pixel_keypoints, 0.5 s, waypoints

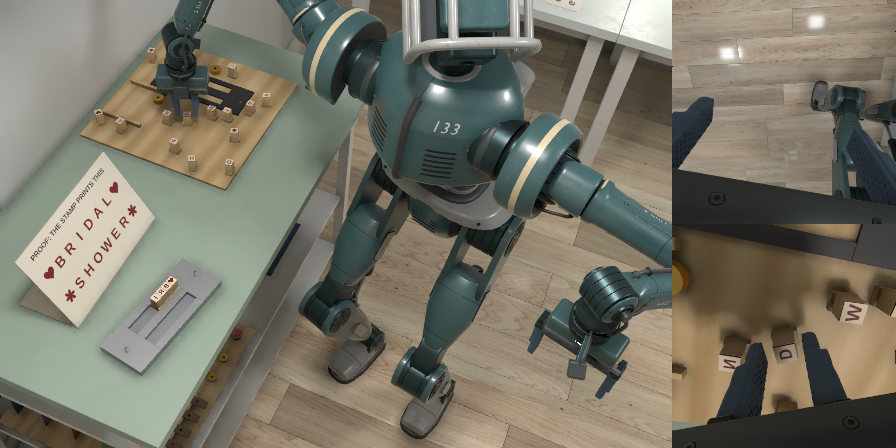R -346 -264 1959, -5 61 79, 100 3 4, 30. L 360 222 1311, -5 61 79, -78 -52 35, 110. Base. Camera 1456, 5 -61 -79

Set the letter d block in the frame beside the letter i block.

R346278505347335505355336505 L751653500 B500500500
